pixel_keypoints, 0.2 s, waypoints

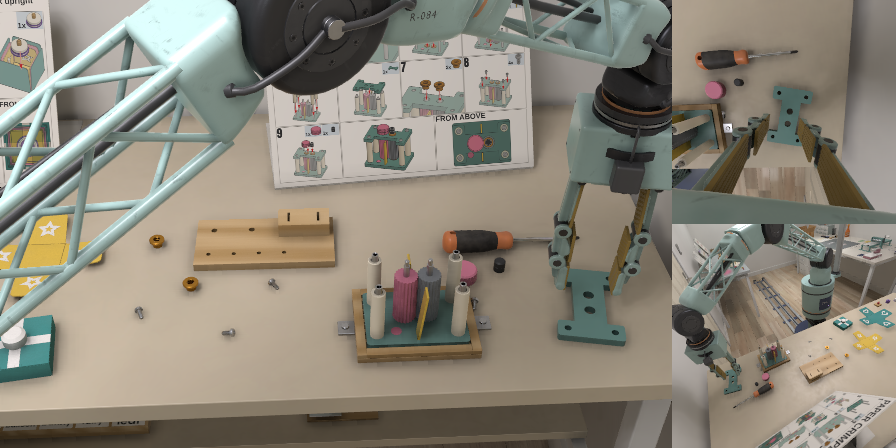R 331 61 1187, -2 78 63, 99 10 -9, 58. Base. Camera 869, 0 -77 -63

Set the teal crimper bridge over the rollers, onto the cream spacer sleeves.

R775468508726571510787581508 B500500500
